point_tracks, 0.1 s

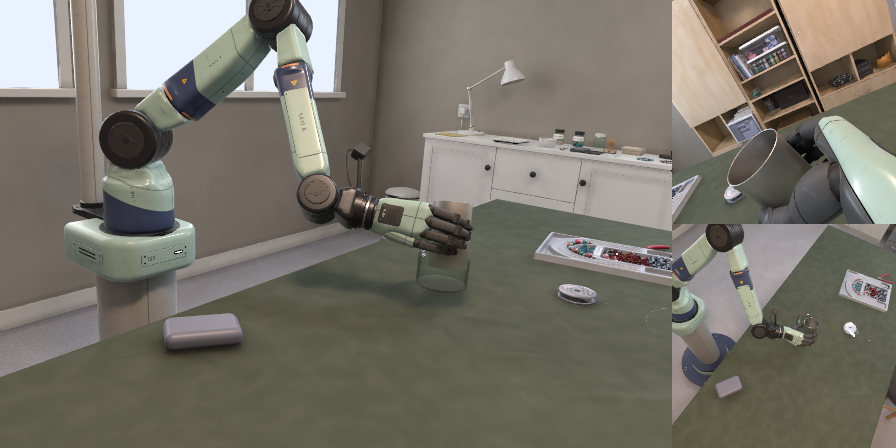R 201 8 999, 82 29 49, 50 4 -86, 60, tips 15 9 125, 21 84 125, 4 84 125, -12 84 122, -27 80 109. Camera 398, 6 -96 -26
0: (396.9, 206.5, 0.941)
1: (434.6, 226.6, 1.034)
2: (465.5, 228.8, 0.965)
3: (0.015, 0.009, 0.125)
4: (0.021, 0.084, 0.125)
5: (0.004, 0.084, 0.125)
6: (-0.012, 0.084, 0.122)
7: (-0.027, 0.080, 0.109)

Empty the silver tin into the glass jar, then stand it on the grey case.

0: (397.0, 206.0, 0.941)
1: (437.2, 226.9, 1.028)
2: (462.5, 228.5, 0.971)
3: (0.016, 0.035, 0.121)
4: (0.021, 0.069, 0.124)
5: (0.004, 0.076, 0.124)
6: (-0.012, 0.081, 0.122)
7: (-0.027, 0.081, 0.109)
